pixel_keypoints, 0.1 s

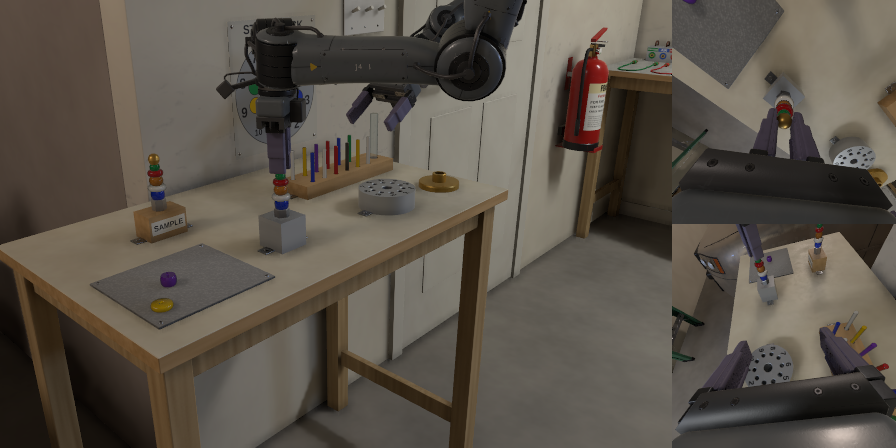R 74 -221 1346, -56 75 -34, -73 -25 64, 94. L -98 -104 1116, 1 93 37, 19 -37 91, 21. Base. Camera 469, -1 -93 -37

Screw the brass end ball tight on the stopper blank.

R564285500 L441307500448408490439412510 B500500500
